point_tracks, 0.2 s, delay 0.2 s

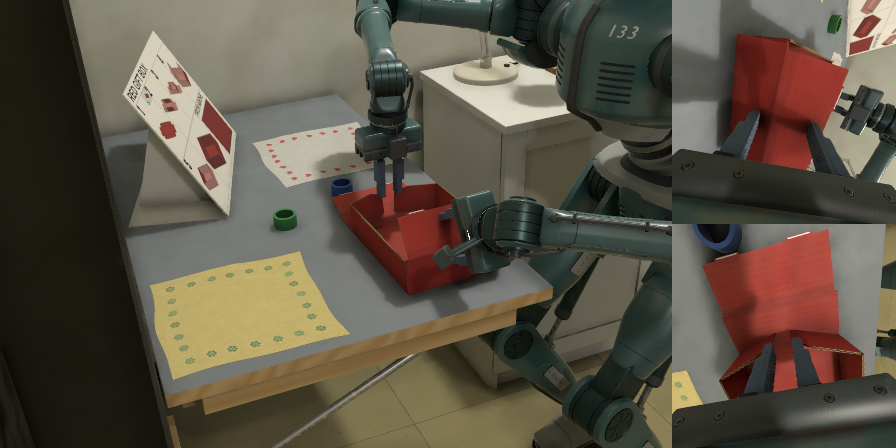R 98 -66 1423, 5 87 49, 93 -22 29, 22. L 182 21 1214, -27 9 96, -25 -97 2, 59. Base. Camera 1488, -7 -87 -49
0: (387.1, 125.9, 1.364)
1: (377.9, 189.4, 1.417)
2: (398.8, 184.6, 1.429)
10: (487.4, 229.9, 1.099)
11: (445.6, 211.8, 1.215)
12: (458.5, 260.8, 1.213)
base: (0.000, 0.000, 0.000)

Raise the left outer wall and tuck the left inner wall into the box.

0: (387.6, 130.7, 1.367)
1: (378.5, 194.3, 1.420)
2: (401.1, 188.7, 1.433)
10: (483.3, 222.7, 1.104)
11: (443.4, 212.4, 1.223)
12: (457.9, 260.6, 1.214)
